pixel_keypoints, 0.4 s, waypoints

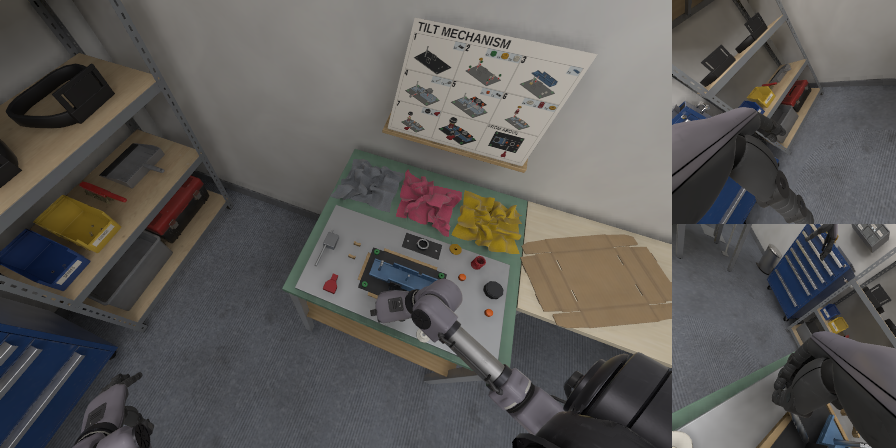R 149 264 839, 5 35 94, -99 13 0, 3, tips 15 36 124, 21 48 121, 5 60 125, -12 43 56, -28 40 50. L -447 408 664, 0 50 87, 58 71 -41, 96, tips 15 12 123, 26 -105 124, 5 -106 125, -16 -106 122, -40 -102 103. Base. Head -36 60. Camera 1668, 0 -50 -87

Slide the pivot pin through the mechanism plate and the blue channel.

R557626504553631503548632502t501517494i500498499m500486492r500500500l500499501 E500500
